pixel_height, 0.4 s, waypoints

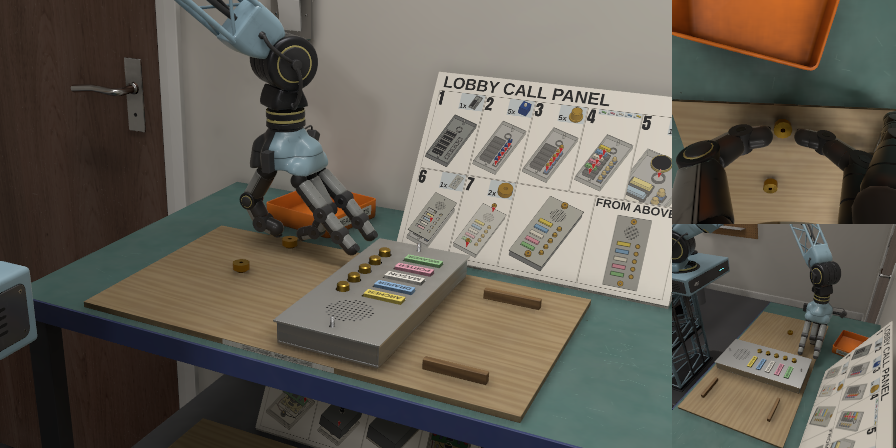R -68 528 1357, 3 100 -2, 89 -3 -45, 26, tips 0 -26 158, 30 124 157, 0 23 160, -30 122 159. Camera 557, 0 35 94, 100 -1 0

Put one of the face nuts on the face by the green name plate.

R289237025500500500501t500500500i500500500m500500500r500503497
